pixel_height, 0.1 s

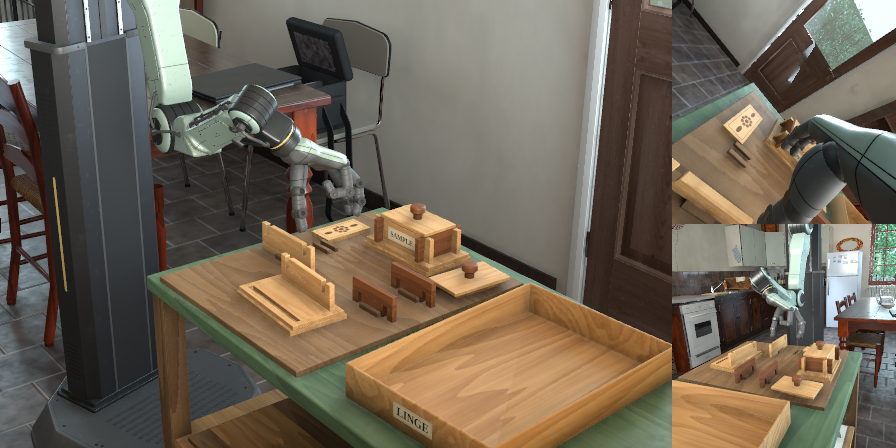R -16 803 1916, 19 96 -20, 80 -4 60, 99, tips 19 -4 149, 31 114 150, 8 114 150, -13 49 80. Base. Camera 913, 0 39 92, 100 0 0

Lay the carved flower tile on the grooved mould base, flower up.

R331210100507499505516t500491499i500509500m500511500r500500500 B500500500
